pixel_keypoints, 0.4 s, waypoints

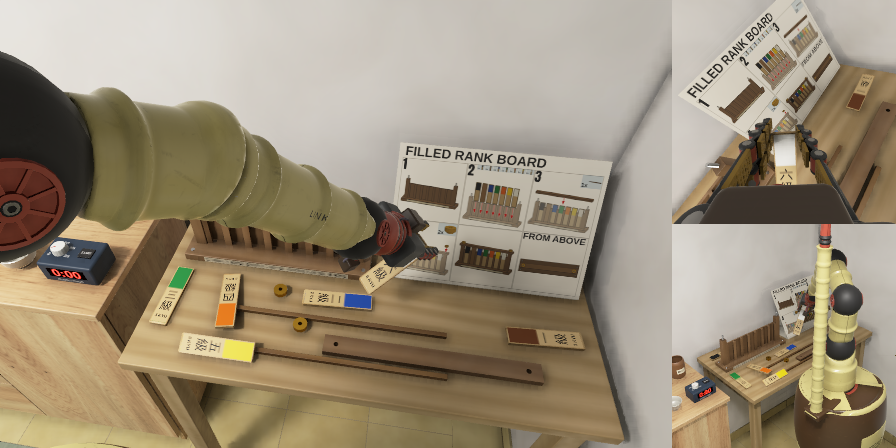R 158 30 828, 48 9 88, 49 80 -35, 37. Base. Camera 1605, 0 -70 -72

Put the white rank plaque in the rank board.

R518513466534476464555497475 B500500500
